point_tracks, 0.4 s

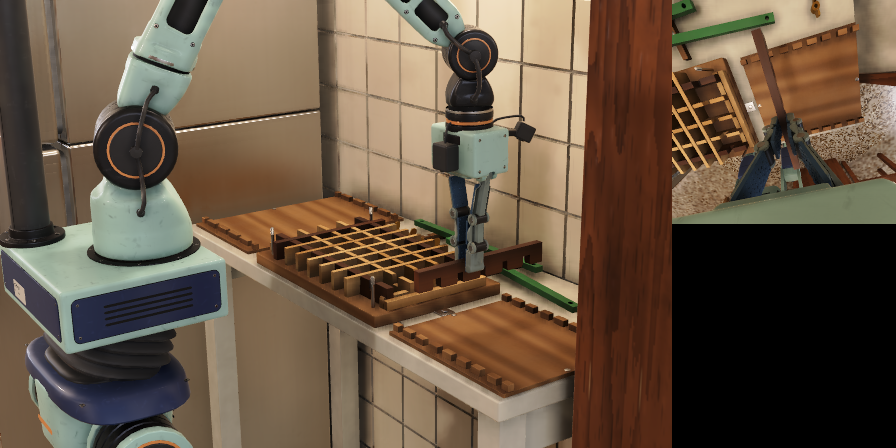R 184 43 1481, 3 96 29, 53 23 -82, 11. Base. Camera 590, -3 -96 -29
0: (468.3, 169.9, 1.446)
1: (461.1, 251.4, 1.494)
2: (475.2, 257.1, 1.469)
base: (0.000, 0.000, 0.000)

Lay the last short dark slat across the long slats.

0: (425.7, 157.3, 1.526)
1: (421.9, 235.9, 1.569)
2: (430.2, 239.2, 1.553)
